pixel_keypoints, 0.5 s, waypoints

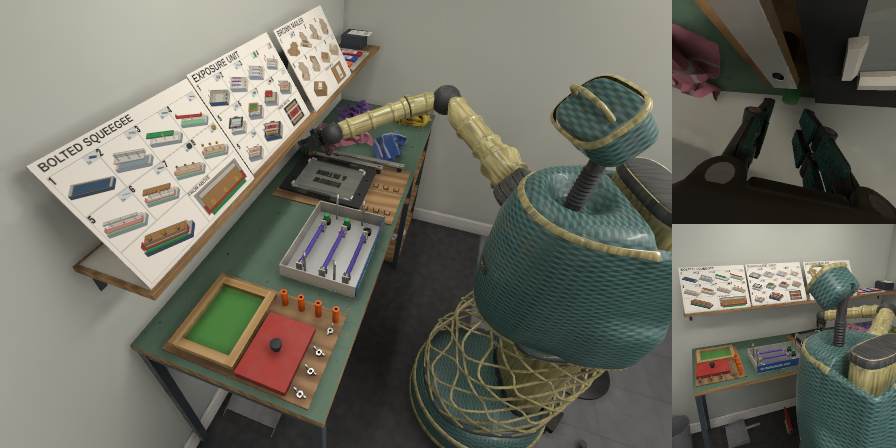R -139 -372 1680, -54 -1 84, -76 43 -48, 36. Camera 937, 2 -74 -68

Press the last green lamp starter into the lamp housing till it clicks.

R482376505474380505465386505
